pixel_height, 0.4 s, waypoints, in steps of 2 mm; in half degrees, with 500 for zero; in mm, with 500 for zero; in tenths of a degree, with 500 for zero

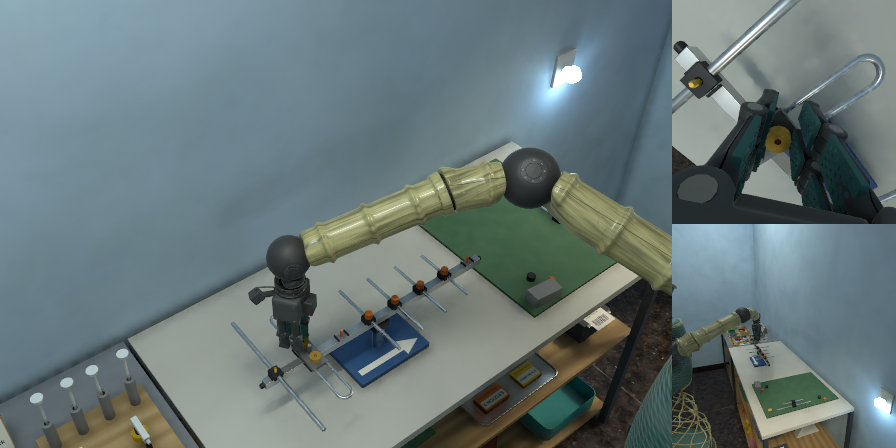R -94 1279 1077, 0 100 0, 29 0 96, 23. Base. Camera 2231, 0 67 75, 100 0 0

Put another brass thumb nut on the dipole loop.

R298332475501592500478 B500500500
